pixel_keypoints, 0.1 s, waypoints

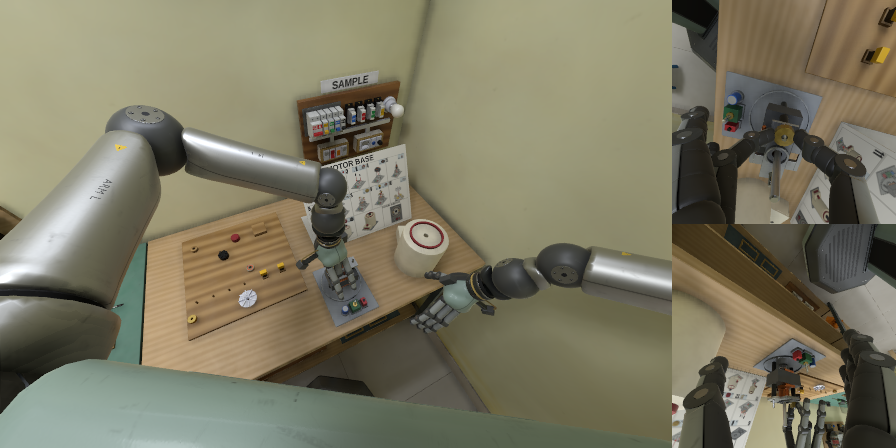R 245 203 639, -44 42 79, -36 72 -59, 126, tips 0 -75 145, 23 74 147, 0 74 147, -23 74 146. L -18 129 686, -1 63 78, -57 -64 51, 18, tips 0 19 144, 23 -87 141, 0 -16 145, -23 -84 143. Base. Head 7 51. Camera 1573, 0 -63 -78

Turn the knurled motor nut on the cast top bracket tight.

R627597501592576501584649500t500500500i500500500m500501500r500499500 L492530499493559496493569503t500490495i500505503m500516494r500500499 B500500500 E499500
